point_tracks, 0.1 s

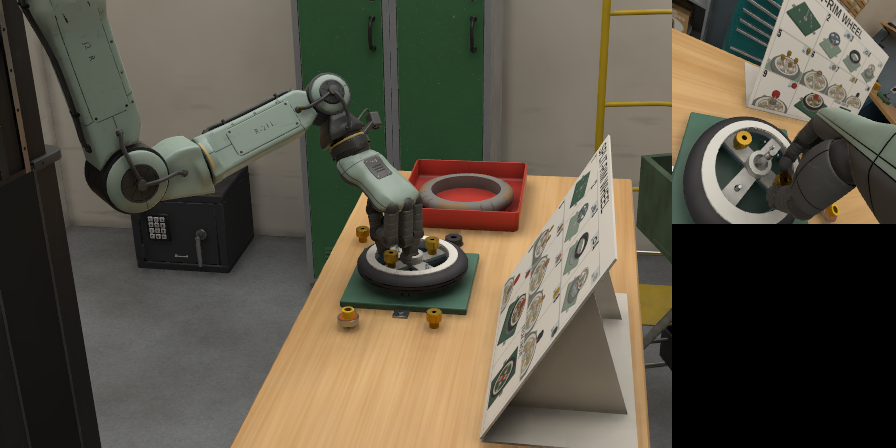R 93 40 1707, 4 91 40, 70 26 -67, 13, tips 20 34 149, 21 79 150, 8 52 90, -13 48 79. Camera 804, -5 -91 -41
0: (391.3, 178.1, 1.659)
1: (385.5, 245.2, 1.718)
2: (400.6, 250.9, 1.696)
3: (0.020, 0.034, 0.149)
4: (0.021, 0.079, 0.150)
5: (0.008, 0.052, 0.090)
6: (-0.013, 0.048, 0.079)

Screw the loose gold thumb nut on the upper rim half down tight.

0: (388.2, 179.5, 1.654)
1: (381.1, 247.4, 1.711)
2: (398.9, 251.8, 1.694)
3: (0.019, 0.033, 0.149)
5: (0.007, 0.051, 0.089)
6: (-0.013, 0.048, 0.080)
